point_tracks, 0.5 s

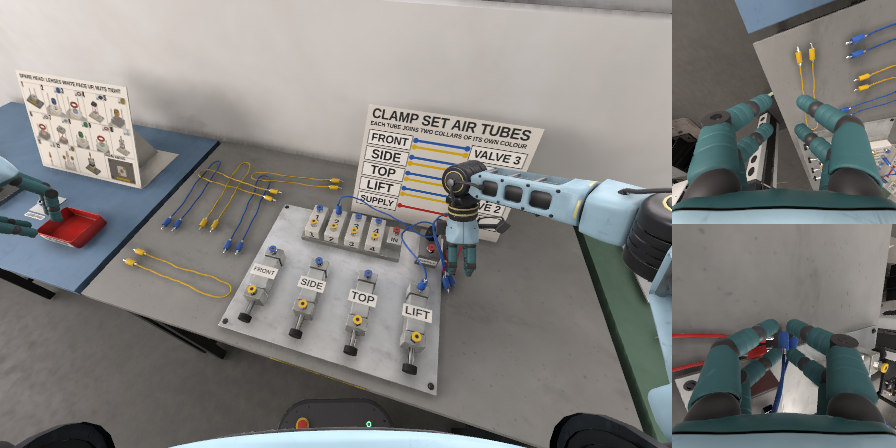R 296 107 627, 13 92 37, -32 39 -86, 7, tips 19 -13 130, 19 10 129, -19 10 129, -19 -10 129. L -552 -8 483, 12 67 73, 55 -66 51, 25, tips 19 20 131, 19 -20 131, -19 -20 131, -19 20 131. Base. Head -1 52. Camera 611, 0 -62 -79
0: (461.0, 221.6, 0.582)
1: (457.8, 264.6, 0.638)
2: (458.8, 270.7, 0.615)
3: (0.019, -0.013, 0.130)
4: (0.019, 0.010, 0.129)
5: (-0.019, 0.010, 0.129)
6: (-0.019, -0.010, 0.129)
10: (-38.6, 164.7, 0.395)
11: (50.5, 211.0, 0.495)
12: (23.1, 226.7, 0.472)
13: (0.019, 0.020, 0.131)
14: (0.019, -0.020, 0.131)
15: (-0.019, -0.020, 0.131)
16: (-0.019, 0.020, 0.131)
base: (0.000, 0.000, 0.000)
head: (-0.015, 0.905)

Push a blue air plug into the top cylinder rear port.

0: (456.8, 225.9, 0.588)
1: (453.7, 266.9, 0.650)
2: (454.9, 275.6, 0.617)
3: (0.019, -0.017, 0.131)
4: (0.019, 0.018, 0.131)
5: (-0.019, 0.017, 0.131)
6: (-0.019, -0.018, 0.131)
14: (0.019, -0.020, 0.132)
15: (-0.019, -0.020, 0.132)
16: (-0.019, 0.021, 0.132)
